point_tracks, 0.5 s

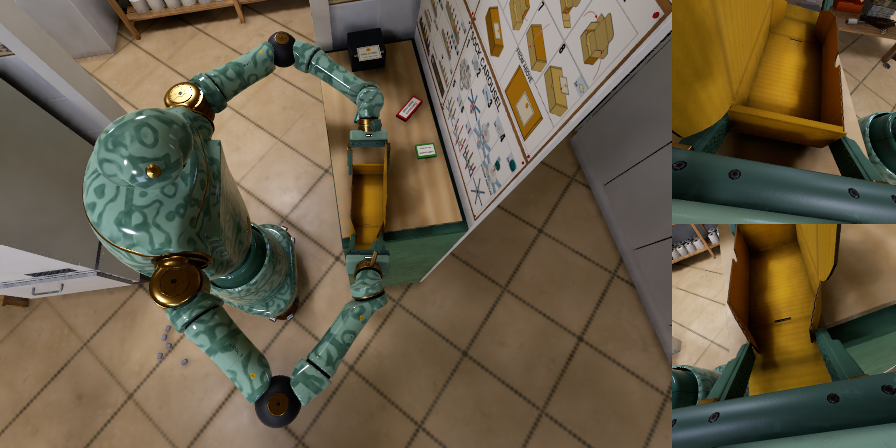R 88 44 916, 6 -58 81, 100 1 -6, 68. L 99 -163 988, 1 96 27, -100 -1 9, 97. Base. Camera 911, -7 -35 -93
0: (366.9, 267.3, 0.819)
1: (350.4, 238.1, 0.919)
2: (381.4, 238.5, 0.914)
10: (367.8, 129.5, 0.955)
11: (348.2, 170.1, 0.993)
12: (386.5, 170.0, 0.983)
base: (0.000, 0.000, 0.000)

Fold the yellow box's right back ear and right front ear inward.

0: (367.1, 256.2, 0.824)
1: (357.6, 228.3, 0.923)
2: (374.6, 228.5, 0.920)
10: (367.8, 129.6, 0.955)
11: (349.7, 170.2, 0.993)
12: (384.9, 170.1, 0.983)
